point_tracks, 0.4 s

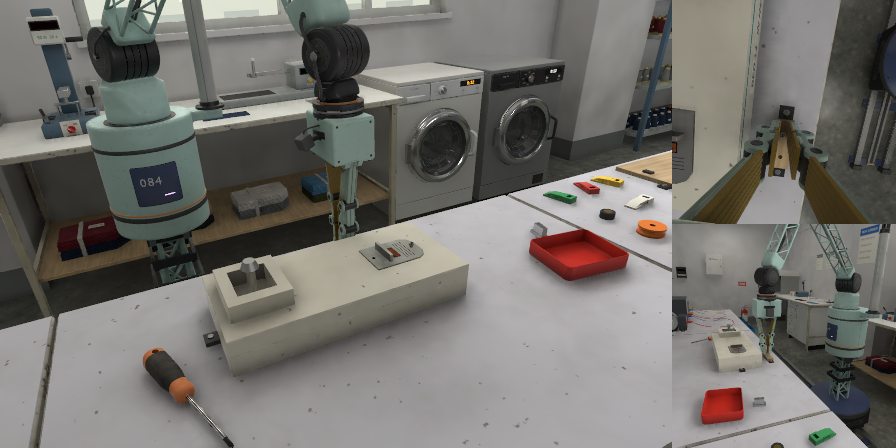R 16 19 897, 5 89 45, -42 -39 82, 13. Camera 461, -5 -89 -45
0: (340.6, 175.8, 0.843)
1: (346.8, 235.8, 0.883)
2: (339.6, 229.1, 0.910)

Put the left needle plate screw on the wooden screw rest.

0: (341.5, 162.0, 0.831)
1: (348.4, 224.0, 0.869)
2: (340.0, 216.6, 0.900)
